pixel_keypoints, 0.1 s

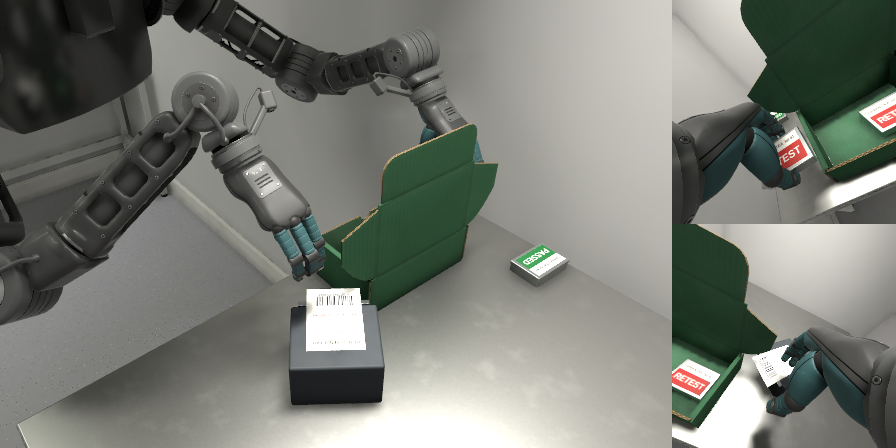R -54 32 758, 14 72 68, 63 47 -62, 65, tips 15 7 125, 21 87 126, 4 87 125, -12 87 122. L 188 -81 986, 0 81 59, -68 -43 59, 52, tips 16 -12 125, 21 -79 125, 4 -79 125, -13 -79 121. Camera 630, 0 -80 -60

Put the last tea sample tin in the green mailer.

R441432500441511502479559498t500500500i500500500m500500500r500500500 L596349467577434466602454473t499481497i500510499m500507499r500503500
